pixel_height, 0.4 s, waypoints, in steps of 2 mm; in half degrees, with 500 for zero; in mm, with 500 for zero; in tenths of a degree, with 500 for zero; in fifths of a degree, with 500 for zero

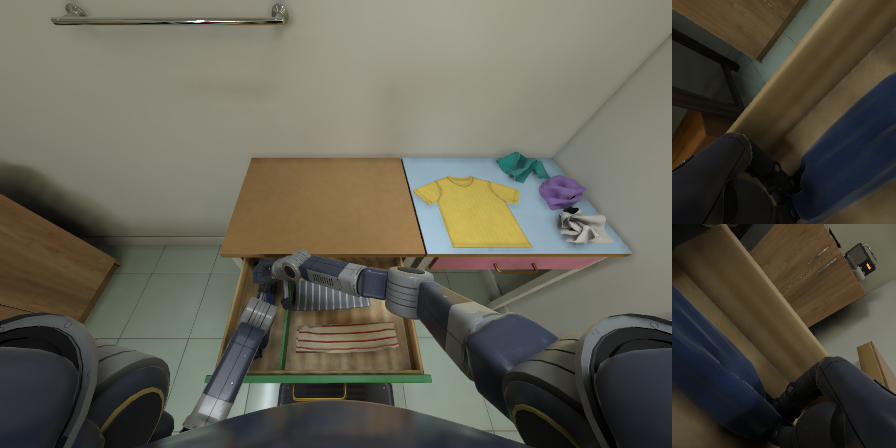R -237 766 298, -9 97 22, -100 -9 -2, 0, tips 15 38 125, 25 52 126, 7 52 125, -10 43 56, -22 41 51. L -241 766 88, 23 95 -23, 97 -22 5, 0, tips 15 -36 125, 24 -51 126, 6 -52 125, -10 -43 56, -22 -42 51. Base. Head 0 54. Camera 1448, 0 81 58, 100 0 0

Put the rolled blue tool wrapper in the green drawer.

R268280341500500500529t500488499i499516500m500515500r500498507l501498506 L255347341500500500528t500510499i500483500m500484500r500502506l500502505 B500500500 E499500
